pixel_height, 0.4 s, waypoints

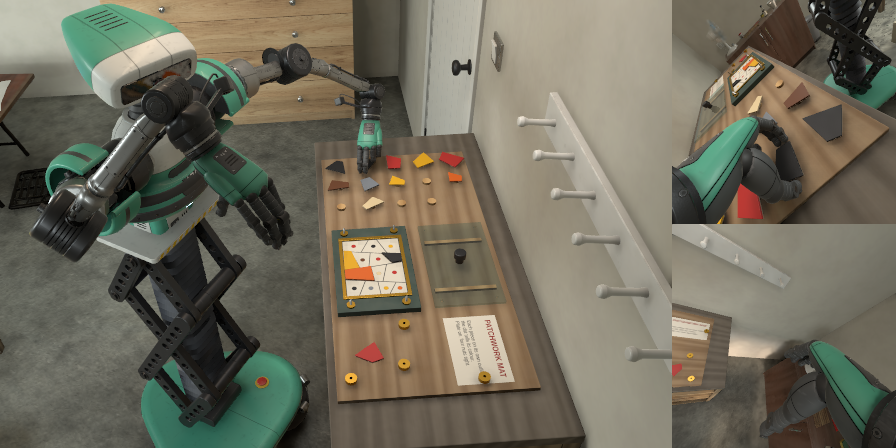R -151 680 784, 0 100 0, 88 0 -47, 96, tips 15 -12 123, 21 106 124, 4 106 125, -13 107 122, -28 104 102. L 44 1289 1756, -1 100 0, 11 0 99, 62, tips 15 -8 124, 23 -85 125, 6 -86 125, -10 -41 66, -22 -39 59. Base. Camera 1319, -2 66 75, 100 4 0

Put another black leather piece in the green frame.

R252220640500500500500 L363162030500501500492t500493500i500506500m500505500r500500499l500500499 B500500499
